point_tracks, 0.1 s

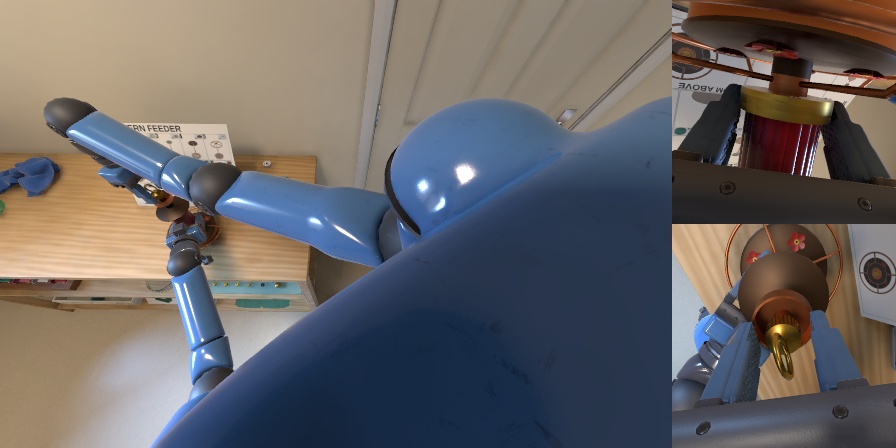R -503 -88 625, 0 51 86, 16 -85 50, 42. L -503 -6 763, -45 -51 73, -88 42 -24, 65. Base. Camera 1584, 0 -51 -86
0: (118.9, 159.0, 0.522)
1: (148.4, 200.3, 0.609)
2: (161.0, 183.0, 0.640)
10: (185.6, 241.3, 0.674)
11: (174.1, 226.4, 0.752)
12: (199.9, 216.0, 0.773)
base: (0.000, 0.000, 0.000)

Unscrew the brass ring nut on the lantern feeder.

0: (119.0, 158.9, 0.521)
1: (147.8, 200.3, 0.609)
2: (161.1, 183.1, 0.640)
10: (185.6, 241.3, 0.674)
11: (175.7, 225.7, 0.753)
12: (198.2, 216.7, 0.771)
